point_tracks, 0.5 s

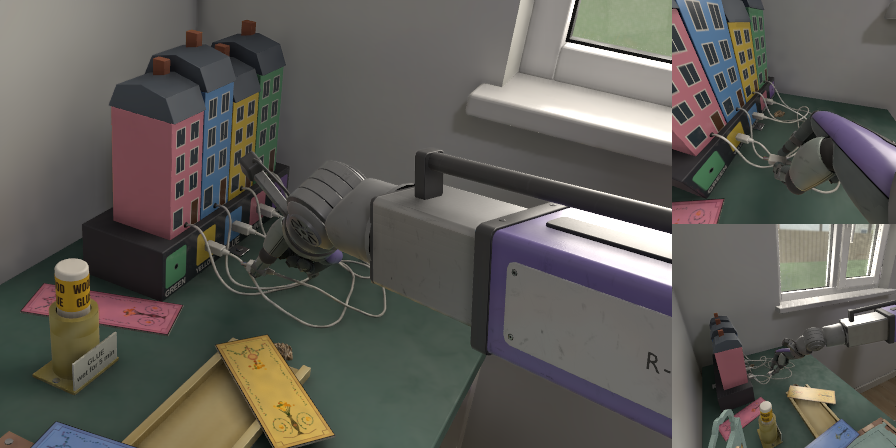R -88 49 956, -62 56 55, 45 -31 84, 0, tips 14 38 121, 16 60 122, 7 33 70, -8 29 64, -17 31 57. Base. Camera 551, 11 -88 -46
0: (323.0, 206.5, 0.890)
1: (257.3, 266.9, 0.948)
2: (266.1, 261.0, 0.964)
3: (0.014, 0.038, 0.121)
4: (0.016, 0.060, 0.122)
5: (0.007, 0.033, 0.070)
6: (-0.008, 0.029, 0.064)
7: (-0.017, 0.031, 0.057)
base: (0.000, 0.000, 0.000)

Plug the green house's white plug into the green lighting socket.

0: (265.5, 215.2, 0.889)
1: (202.3, 276.4, 0.944)
2: (211.5, 270.1, 0.961)
3: (0.015, 0.046, 0.118)
4: (0.017, 0.054, 0.121)
5: (0.007, 0.033, 0.069)
6: (-0.008, 0.028, 0.064)
